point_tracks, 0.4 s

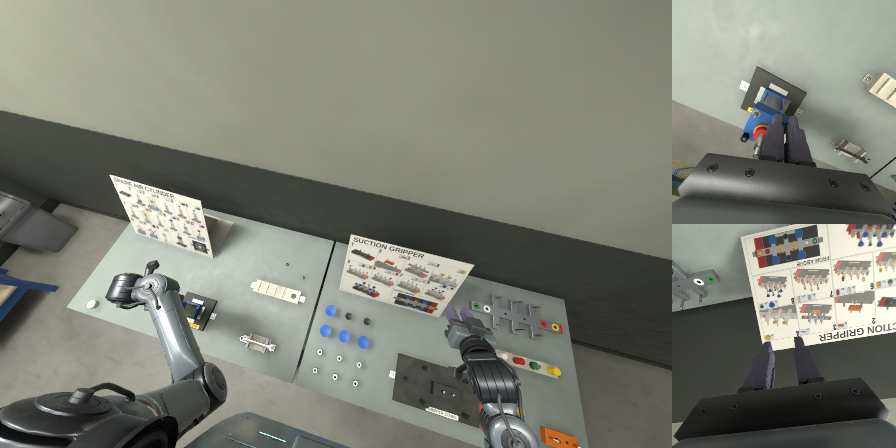R 343 246 634, 18 -30 94, -97 -23 12, 30. L -555 263 782, 0 44 90, 100 -2 1, 9. Base. Head 15 64. Camera 992, 0 -44 -90
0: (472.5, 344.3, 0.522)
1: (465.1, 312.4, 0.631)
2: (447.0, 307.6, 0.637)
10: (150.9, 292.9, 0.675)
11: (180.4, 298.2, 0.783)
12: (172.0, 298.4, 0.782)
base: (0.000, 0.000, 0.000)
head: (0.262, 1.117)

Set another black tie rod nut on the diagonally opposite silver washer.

0: (472.4, 344.4, 0.522)
1: (464.9, 312.5, 0.631)
2: (446.9, 307.7, 0.637)
10: (152.5, 294.3, 0.673)
11: (179.0, 302.7, 0.776)
12: (176.4, 296.4, 0.785)
head: (0.264, 1.117)
